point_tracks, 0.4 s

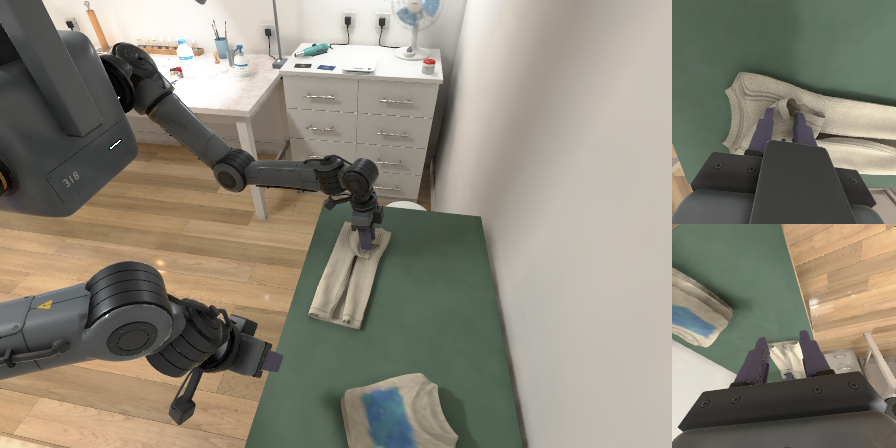R -125 225 586, 26 45 86, -92 -15 36, 44. L 88 45 952, 14 75 65, -31 65 -69, 30. Base. Camera 715, -1 -73 -69
0: (222.7, 346.3, 0.483)
1: (277.1, 362.0, 0.574)
2: (245.2, 351.0, 0.597)
10: (363.2, 205.1, 0.874)
11: (364.9, 245.7, 0.934)
12: (369.4, 233.1, 0.969)
base: (0.000, 0.000, 0.000)

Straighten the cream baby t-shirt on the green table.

0: (222.7, 346.3, 0.483)
1: (277.2, 362.0, 0.574)
2: (245.2, 351.0, 0.597)
10: (363.2, 200.1, 0.858)
11: (365.0, 241.7, 0.918)
12: (369.6, 229.1, 0.953)
